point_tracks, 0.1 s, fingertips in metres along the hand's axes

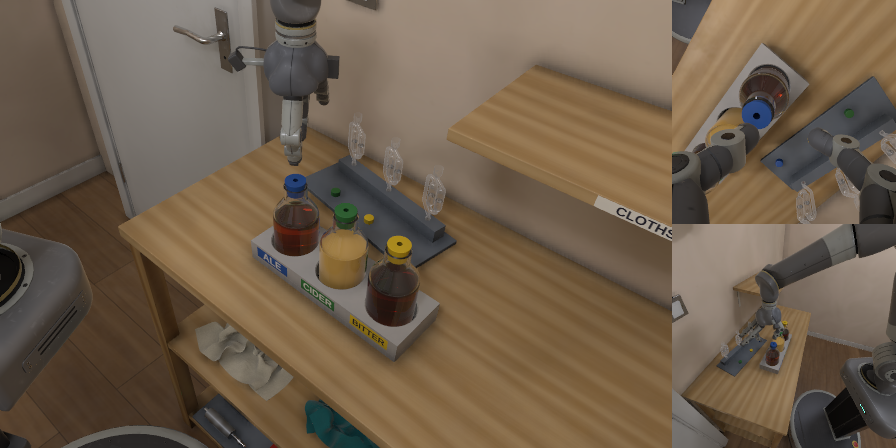R -65 -141 913, -4 74 67, 9 -66 74, 46, tips 0 -36 176, 30 125 157, 0 33 178, -30 125 157. Base. Camera 754, 3 -74 -67
0: (295.7, 73.1, 0.833)
1: (293.7, 150.2, 0.888)
2: (299.4, 128.8, 0.937)
3 thumb: (0.000, -0.036, 0.176)
4 index: (0.030, 0.125, 0.157)
5 middle: (0.000, 0.033, 0.178)
6 ring: (-0.030, 0.125, 0.157)
base: (0.000, 0.000, 0.000)

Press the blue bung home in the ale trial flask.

0: (296.3, 78.9, 0.840)
1: (294.3, 155.2, 0.895)
2: (299.9, 133.5, 0.945)
5 middle: (0.000, 0.034, 0.178)
